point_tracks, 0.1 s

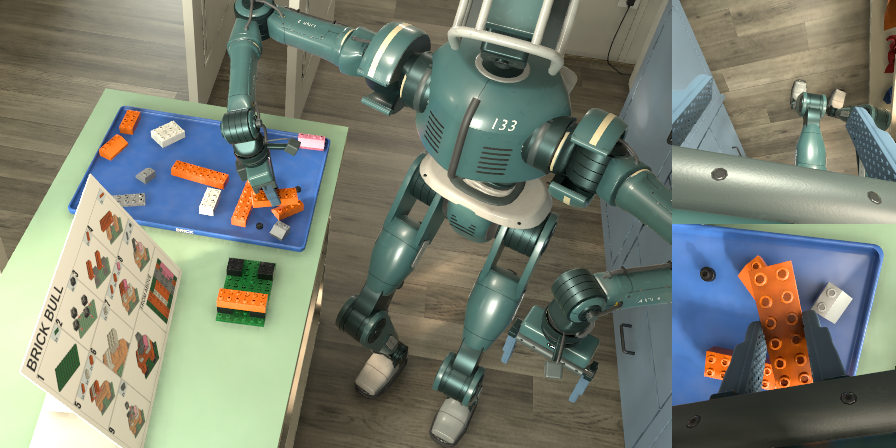R -133 -65 1747, 25 59 77, 19 75 -64, 30. L 331 242 1327, -8 67 74, -82 -46 33, 110. Base. Camera 1335, 8 -67 -74
0: (254.2, 155.6, 1.655)
1: (271.0, 184.0, 1.764)
2: (274.3, 201.2, 1.731)
10: (560.7, 330.0, 1.239)
11: (504.2, 352.4, 1.349)
12: (577.2, 394.2, 1.305)
base: (0.000, 0.000, 0.000)

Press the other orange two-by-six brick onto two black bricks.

0: (245.0, 172.7, 1.620)
1: (264.4, 207.6, 1.716)
2: (264.6, 214.8, 1.703)
10: (560.9, 330.0, 1.239)
11: (504.3, 352.4, 1.349)
12: (577.3, 394.2, 1.306)
